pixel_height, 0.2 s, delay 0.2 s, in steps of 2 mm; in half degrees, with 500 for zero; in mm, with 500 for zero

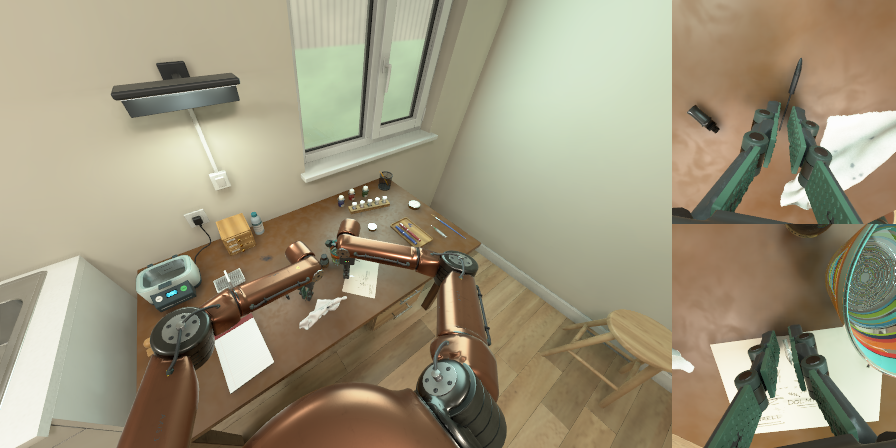R 47 850 559, 0 100 0, 10 0 100, 14. L -120 853 453, 0 100 0, 93 0 -37, 12. Camera 1625, 0 70 71, 100 0 0

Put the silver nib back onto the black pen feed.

R345273385 L306295385500500500500
